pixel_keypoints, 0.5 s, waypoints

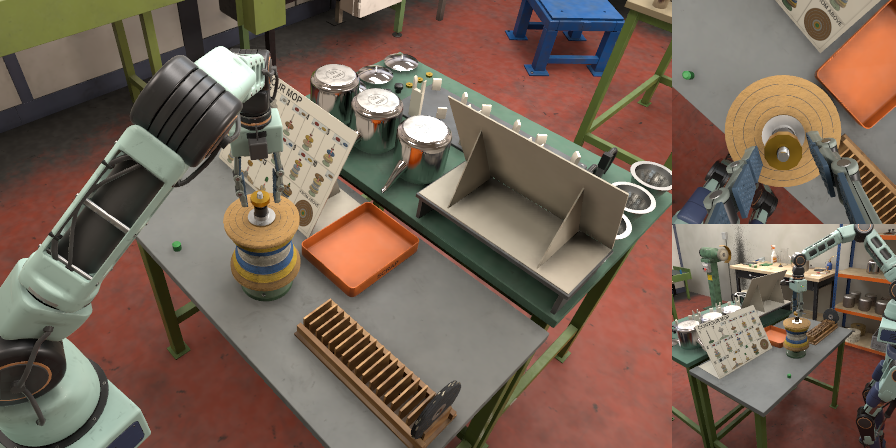R -154 -62 1122, -4 70 72, 97 -14 19, 54. Base. Camera 1046, 4 -70 -71

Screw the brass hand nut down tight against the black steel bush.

R420382499412454501436450497 B500500500
